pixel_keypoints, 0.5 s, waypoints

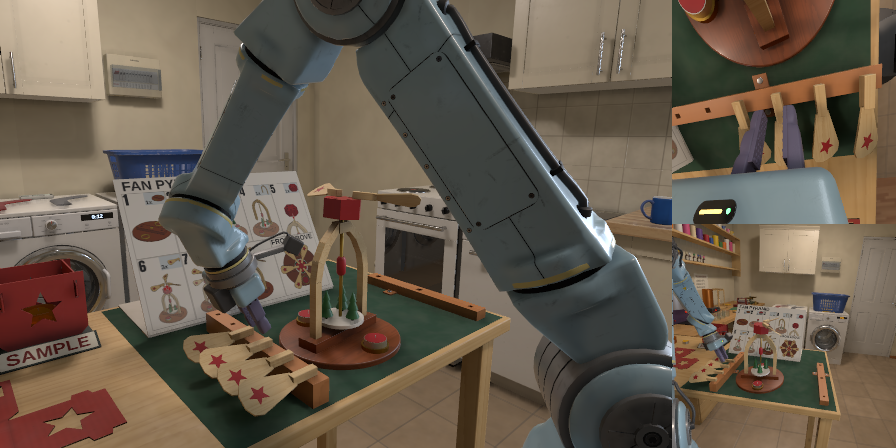R -110 144 643, 31 83 46, 65 16 -74, 20. Camera 1208, 1 -98 -19

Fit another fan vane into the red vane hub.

R388582515416668513430682514
